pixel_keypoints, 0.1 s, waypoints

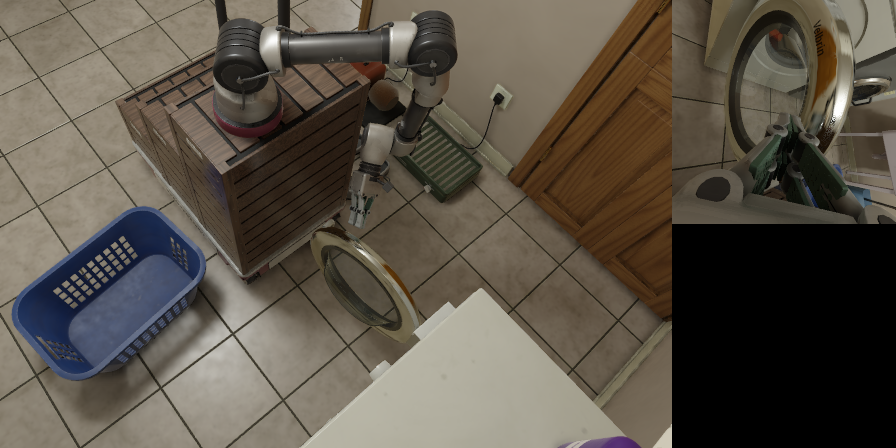R 63 -8 1516, -22 95 22, -73 -1 -68, 0. Camera 1948, 8 -44 -89

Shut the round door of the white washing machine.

R517453485510512486505511486
